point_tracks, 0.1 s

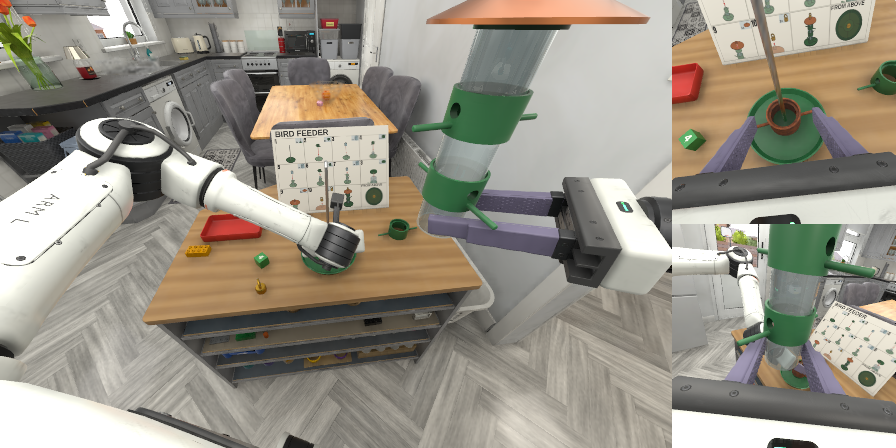R 145 -17 301, -83 -14 54, 51 -57 64, 55. L -18 50 623, -8 6 100, 99 -8 8, 89. Head 16 42. Camera 1263, 0 -74 -67
0: (566.8, 222.5, 0.237)
1: (436.7, 226.1, 0.278)
2: (448.2, 196.3, 0.325)
10: (331.1, 241.9, 0.503)
11: (348.0, 239.2, 0.627)
12: (308.9, 242.5, 0.618)
head: (0.272, 0.733)

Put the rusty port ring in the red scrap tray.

0: (567.6, 222.1, 0.236)
1: (438.0, 223.1, 0.280)
2: (447.8, 197.5, 0.321)
10: (330.9, 242.2, 0.506)
11: (347.7, 239.5, 0.630)
12: (308.8, 242.7, 0.621)
